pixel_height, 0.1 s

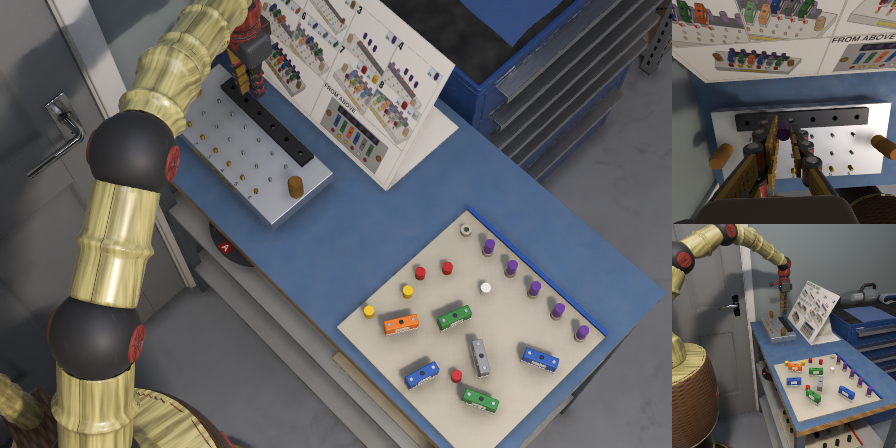R -190 1534 938, 1 100 -1, 67 -1 -74, 14. Camera 1658, -3 92 40, 100 3 0

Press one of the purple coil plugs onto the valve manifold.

R235074117501500501486
